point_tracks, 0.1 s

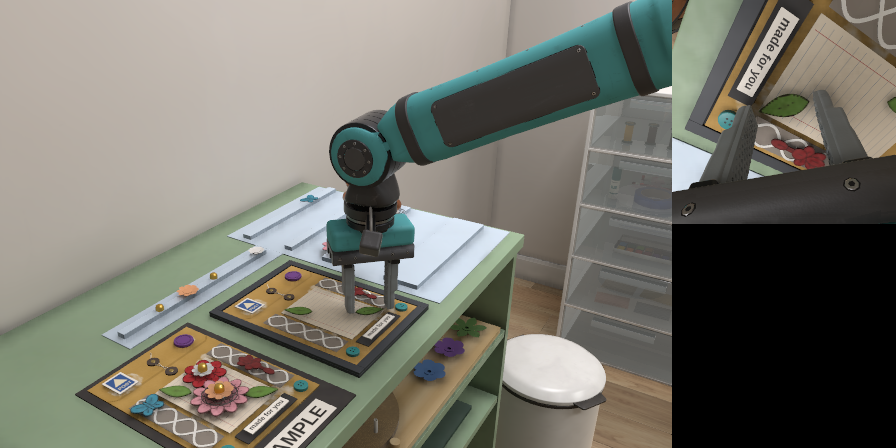R 47 108 896, 1 91 42, -98 9 -17, 46. Camera 494, -2 -91 -42
0: (369.2, 222.1, 0.845)
1: (391.1, 297.0, 0.901)
2: (345.6, 302.2, 0.891)

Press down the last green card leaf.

0: (369.0, 222.0, 0.845)
1: (378.0, 298.4, 0.898)
2: (358.9, 300.7, 0.894)
